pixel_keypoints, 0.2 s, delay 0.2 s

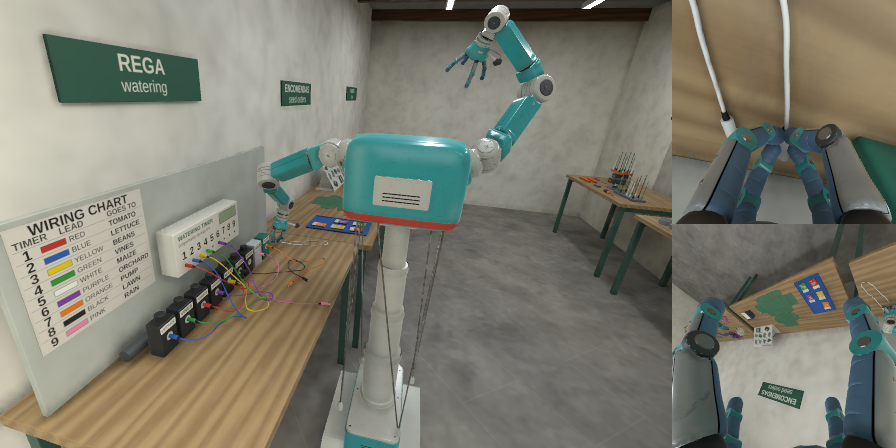R 514 -599 1326, -18 49 86, -98 -17 -10, 126, tips 0 -73 123, 72 0 123, 0 72 123, -72 0 123. L -316 85 1768, -28 90 34, 74 42 -52, 8, tips 0 8 121, 8 0 122, 0 -13 124, -14 0 124. Base. Camera 777, 5 -93 -36

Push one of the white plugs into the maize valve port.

R644232499644280499610268499 L450490440445523444443522440t500485491i474500480m500531477r532500477 B500500500
